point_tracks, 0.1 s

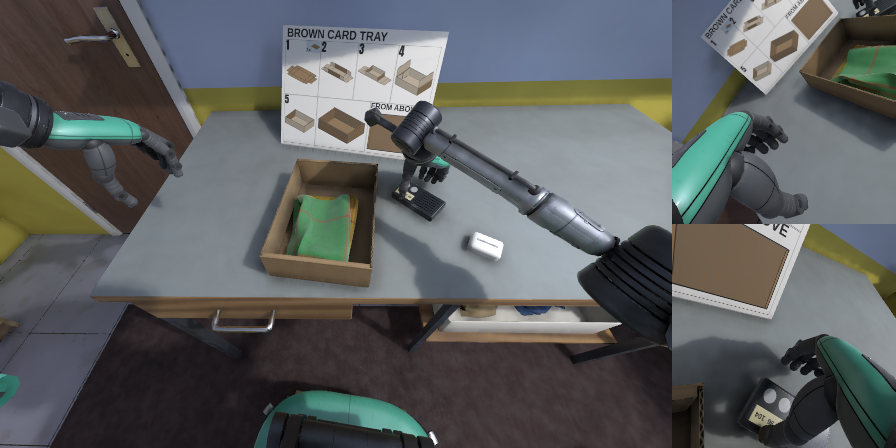R 189 -97 598, -1 62 78, 71 -55 44, 79, tips 14 -1 124, 21 92 126, 4 92 125, -13 93 121, -28 94 107. L -304 -67 407, 3 62 78, -50 69 -53, 67, tips 15 -6 125, 21 -88 126, 4 -88 125, -13 -88 121, -27 -90 109. Base. Head 8 40. Camera 1223, -3 -62 -78
0: (427.9, 139.2, 0.504)
1: (400.9, 193.1, 0.576)
2: (424.0, 173.7, 0.620)
3: (0.014, -0.001, 0.124)
4: (0.021, 0.092, 0.126)
5: (0.004, 0.092, 0.125)
6: (-0.013, 0.093, 0.121)
7: (-0.028, 0.094, 0.107)
10: (93.8, 111.6, 0.313)
11: (126.8, 199.0, 0.384)
12: (173.7, 167.4, 0.430)
13: (0.015, -0.006, 0.125)
14: (0.021, -0.088, 0.126)
15: (0.004, -0.088, 0.125)
16: (-0.013, -0.088, 0.121)
17: (-0.027, -0.090, 0.109)
base: (0.000, 0.000, 0.000)
head: (0.138, 0.700)

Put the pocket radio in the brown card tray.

0: (425.5, 145.8, 0.515)
1: (401.4, 197.0, 0.590)
2: (422.6, 178.5, 0.628)
3: (0.017, 0.006, 0.126)
4: (0.021, 0.093, 0.126)
6: (-0.013, 0.094, 0.121)
7: (-0.027, 0.094, 0.108)
10: (95.7, 110.9, 0.315)
11: (127.8, 198.1, 0.386)
12: (174.8, 166.7, 0.432)
15: (0.004, -0.087, 0.125)
